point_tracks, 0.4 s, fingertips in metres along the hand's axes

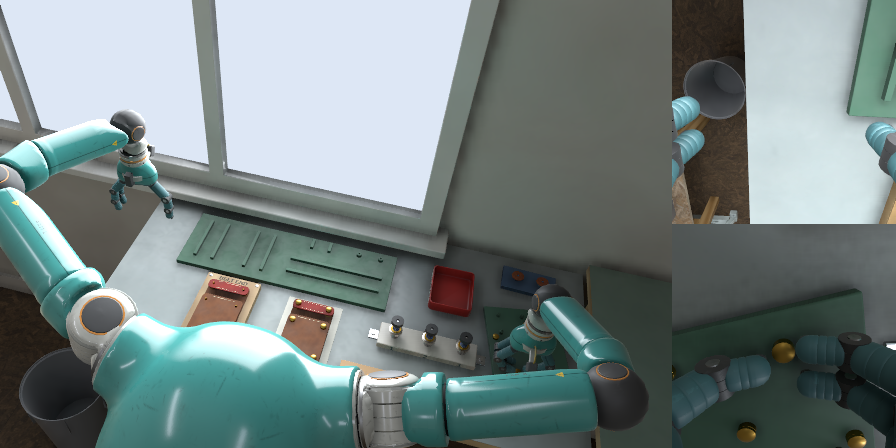R 395 316 1330, -7 71 70, -97 -22 12, 14, tips 0 -16 129, 12 15 130, -12 15 130. L -450 -39 1440, -8 69 72, 97 23 -12, 106, tips 0 62 145, 12 -61 147, -12 -61 147. Base. Camera 1158, 7 -70 -71
0: (533.5, 336.7, 1.245)
1: (524.8, 370.4, 1.328)
2: (509.0, 366.6, 1.332)
3 thumb: (0.000, -0.016, 0.129)
4 index: (0.012, 0.015, 0.130)
5 middle: (-0.012, 0.015, 0.130)
10: (135.6, 167.5, 1.354)
11: (168.5, 212.3, 1.433)
12: (118.8, 200.3, 1.448)
13 thumb: (0.000, 0.062, 0.145)
14 index: (0.012, -0.061, 0.147)
15 middle: (-0.012, -0.061, 0.147)
base: (0.000, 0.000, 0.000)

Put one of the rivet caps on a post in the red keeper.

0: (533.1, 337.5, 1.247)
1: (523.3, 370.8, 1.330)
2: (509.8, 367.6, 1.333)
3 thumb: (0.000, -0.012, 0.129)
4 index: (0.012, 0.011, 0.130)
5 middle: (-0.012, 0.011, 0.130)
10: (135.5, 167.5, 1.354)
11: (168.6, 212.3, 1.433)
12: (118.7, 200.3, 1.448)
